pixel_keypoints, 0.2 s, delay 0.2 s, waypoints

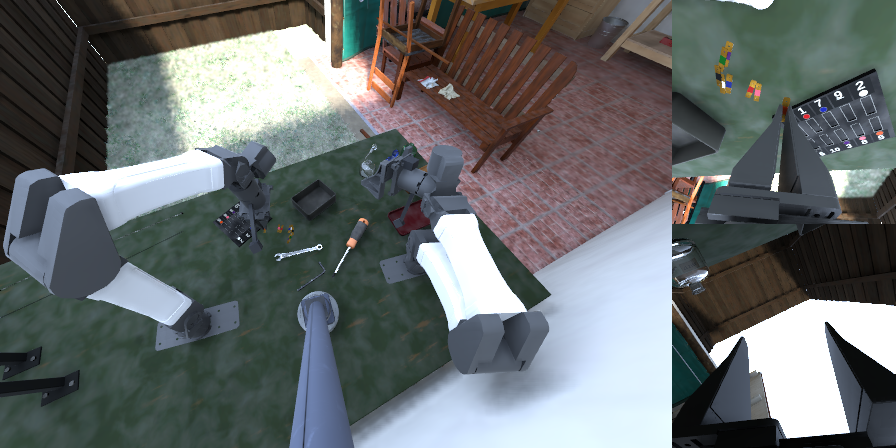R 105 -128 640, -71 -48 52, -71 49 -51, 75. L -208 8 656, -2 32 95, -100 5 -3, 5. Camera 1478, 0 -50 -87

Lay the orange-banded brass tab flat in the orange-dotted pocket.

R573457500 L389464525402495513408492517
